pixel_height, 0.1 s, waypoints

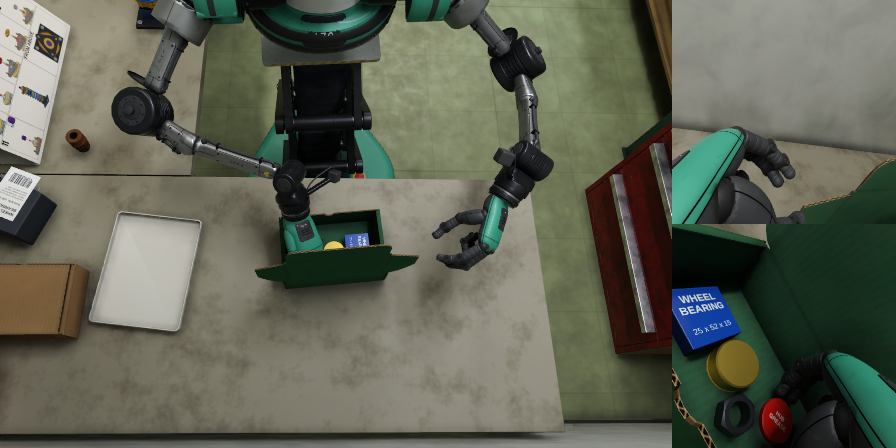R -40 1084 309, -19 98 -11, 47 0 -88, 49, tips 15 15 125, 24 78 125, 6 79 126, -10 42 63, -21 40 56. L 229 887 274, -81 57 -15, -16 4 99, 31, tips 15 -24 124, 23 -70 125, 6 -70 125, -10 -40 66, -22 -39 59. Base. Camera 1111, 3 94 34, 100 -3 0

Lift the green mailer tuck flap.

R303251057500500500501t500500500i500500500m500500500r500499503l500500502 L441245224500500500499t500500500i500500501m500499501r499500500l501500500 B500500500
